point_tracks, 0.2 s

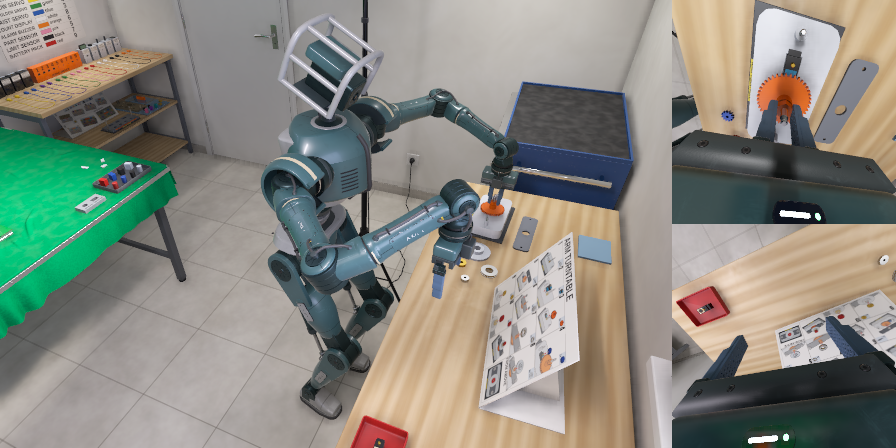R 248 115 1012, 3 79 61, 51 -54 67, 110. L 563 -84 1611, 3 78 62, 88 27 -39, 19. Base. Camera 1037, -3 -79 -61
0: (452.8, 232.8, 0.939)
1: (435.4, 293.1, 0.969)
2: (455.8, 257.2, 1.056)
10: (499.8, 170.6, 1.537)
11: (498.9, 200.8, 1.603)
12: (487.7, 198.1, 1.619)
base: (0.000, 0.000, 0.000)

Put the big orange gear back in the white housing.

0: (452.9, 232.8, 0.939)
1: (435.5, 293.2, 0.969)
2: (455.9, 257.2, 1.056)
10: (499.8, 170.6, 1.537)
11: (501.7, 201.6, 1.600)
12: (484.8, 197.4, 1.623)
